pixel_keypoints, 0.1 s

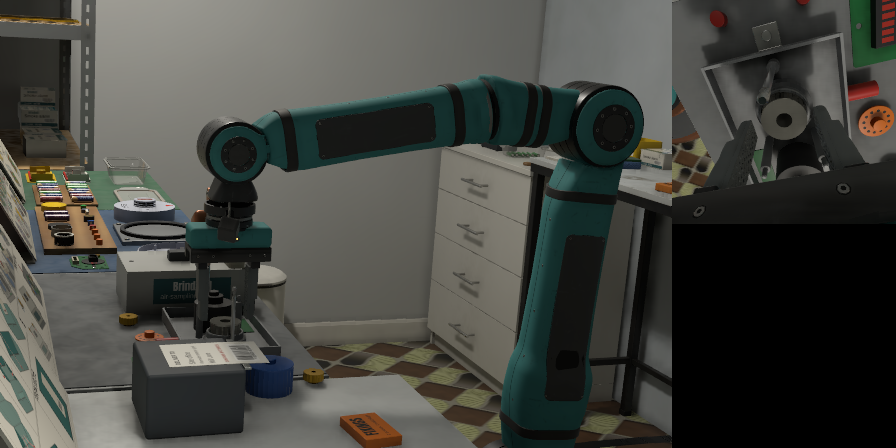R -152 119 1417, -6 98 20, -95 1 -32, 53. Base. Camera 465, 6 -98 -20

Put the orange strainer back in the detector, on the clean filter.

R386440493407566495357570490 B500500500
